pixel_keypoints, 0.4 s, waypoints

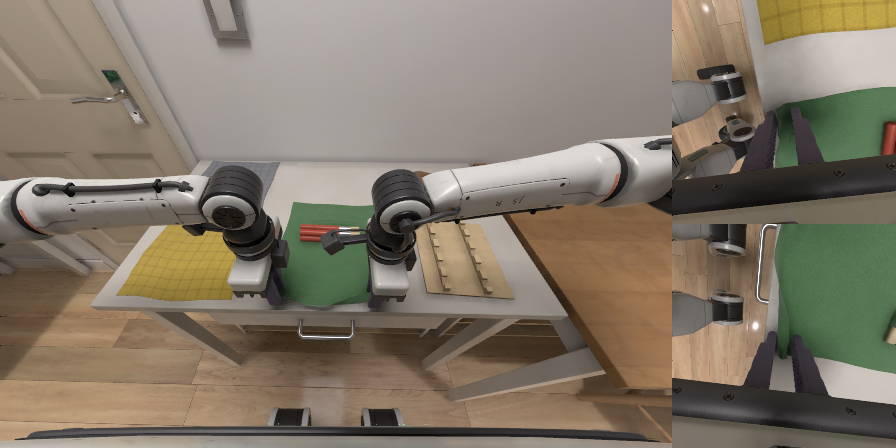R 77 146 462, 0 67 74, 1 -74 67, 22. L -123 142 464, 0 67 74, 2 -74 67, 22. Base. Head 0 48. Camera 1257, 0 -67 -74

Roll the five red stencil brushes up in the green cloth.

R547539456 L422536454440574465435603464 B500500500
